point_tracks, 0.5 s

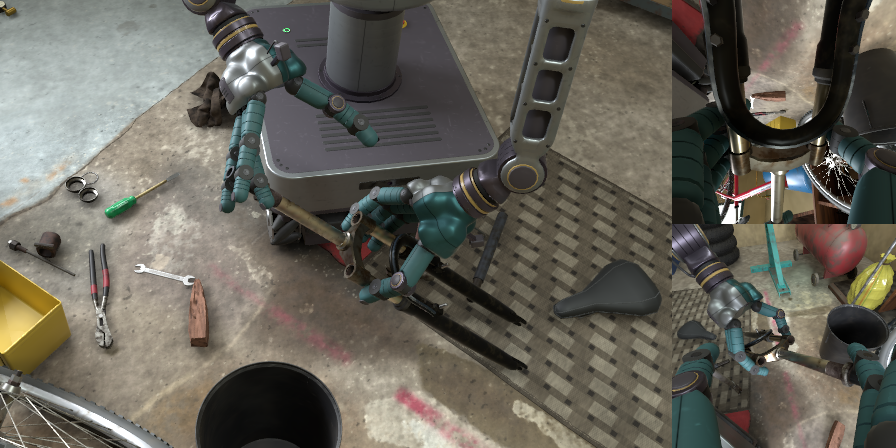R -35 -105 1273, 53 85 2, -75 48 -45, 202, tips 0 -119 232, 37 164 207, 0 116 235, -37 166 205. L 62 68 1388, -70 48 52, 4 76 -64, 111, tips 0 75 232, 37 -62 234, 0 -64 234, -37 -72 234. Camera 1402, 7 -64 -76
0: (277.9, 103.6, 1.271)
1: (361.7, 134.9, 1.323)
2: (263.9, 192.0, 1.224)
3: (0.000, -0.119, 0.232)
4: (0.037, 0.164, 0.207)
5: (0.000, 0.116, 0.235)
6: (-0.037, 0.166, 0.205)
10: (416.1, 228.8, 1.325)
11: (370.5, 287.4, 1.346)
12: (365.5, 232.3, 1.431)
13: (0.000, 0.075, 0.232)
14: (0.037, -0.062, 0.234)
15: (0.000, -0.064, 0.234)
16: (-0.037, -0.072, 0.234)

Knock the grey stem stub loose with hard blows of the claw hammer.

0: (273.8, 99.0, 1.263)
1: (353.2, 136.4, 1.328)
2: (255.7, 187.3, 1.216)
5: (0.000, 0.139, 0.223)
6: (-0.037, 0.158, 0.212)
10: (421.2, 228.9, 1.323)
11: (374.5, 283.7, 1.349)
12: (370.5, 234.3, 1.423)
13: (0.000, 0.054, 0.230)
14: (0.037, -0.056, 0.234)
15: (0.000, -0.056, 0.233)
16: (-0.037, -0.060, 0.234)
